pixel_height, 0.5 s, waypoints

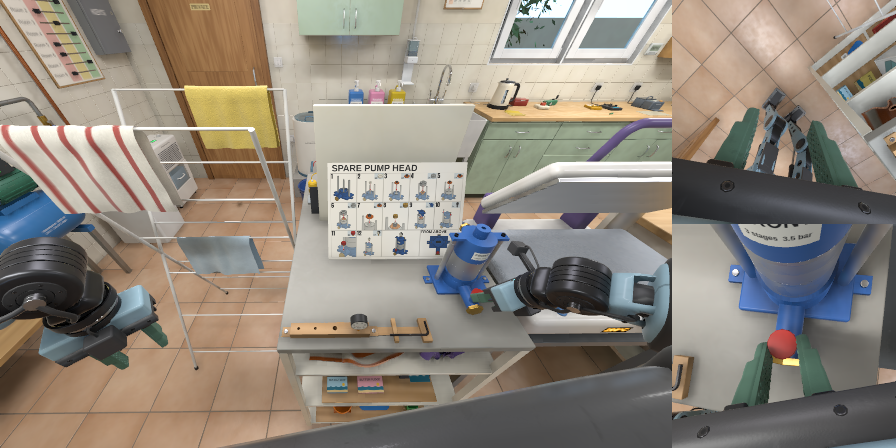R 358 496 319, -17 87 47, 94 0 34, 25. L -338 425 166, 1 100 1, 80 -1 60, 48. Base. Head -8 40. Camera 566, 0 64 77, 100 0 0

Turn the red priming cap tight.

R479294070500584500494 L142348141 B500500500
